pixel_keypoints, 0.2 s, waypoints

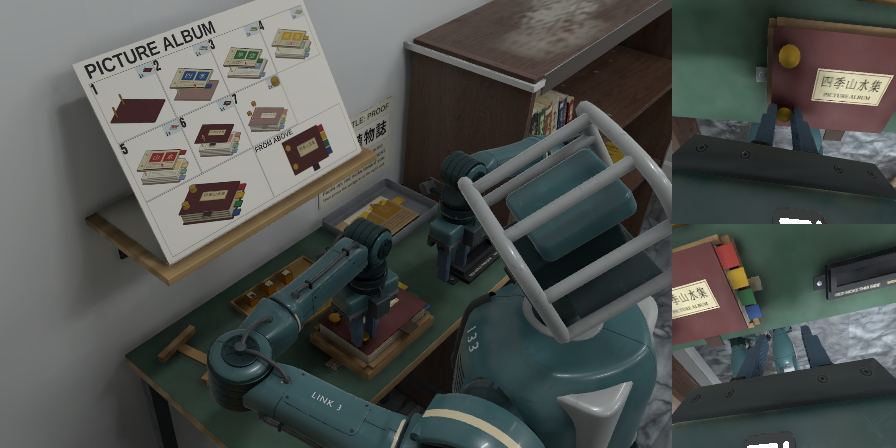R 217 80 1308, 1 80 60, 68 -45 58, 46. L 48 193 1222, -1 80 60, 78 -38 51, 21. Base. Camera 970, 0 -79 -61

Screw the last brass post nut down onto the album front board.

R620485500 L529587500532662493521665508 B500500500
